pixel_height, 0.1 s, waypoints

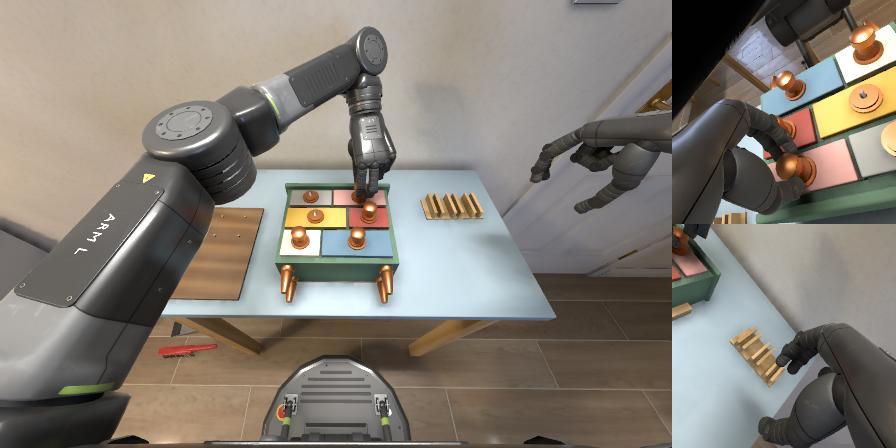R 342 239 247, 0 100 0, -33 0 94, 55, tips 15 12 125, 24 81 125, 6 82 125, -10 40 66, -22 39 59. L 51 333 353, 1 100 0, -22 0 98, 22, tips 15 -28 125, 24 -65 125, 6 -65 125, -10 -43 56, -22 -42 51. Base. Head 0 46. Camera 469, 0 80 60, 100 0 0

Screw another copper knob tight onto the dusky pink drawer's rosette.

R562187229501501500501t500499500i500500500m500500500r500500500l500501500 L359185136501448500505t500503500i500496500m500497500r500500500l500500500 B500500500 E501500
